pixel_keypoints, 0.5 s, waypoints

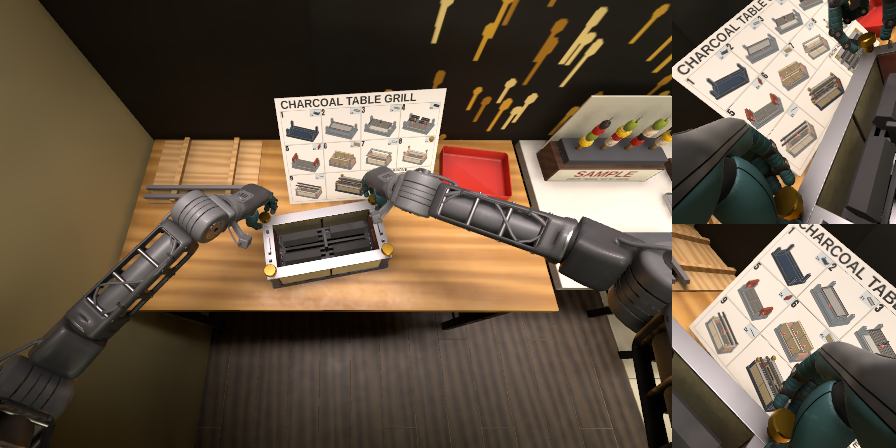R 96 -61 787, 0 39 92, -40 -84 36, 32, tips 15 24 124, 24 71 125, 6 71 125, -10 40 66. L -177 -17 765, 2 39 92, -45 83 -34, 32, tips 15 -23 125, 24 -70 125, 6 -70 125, -10 -40 66. Base. Head 1 66. Camera 825, 0 -40 -91

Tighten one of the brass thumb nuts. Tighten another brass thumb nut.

R544422500547470504527451496t500500500i500500500m500500500r500500500 L416453500428500501428475500t500500500i500500500m500500500r500500500 B500500500 E500500
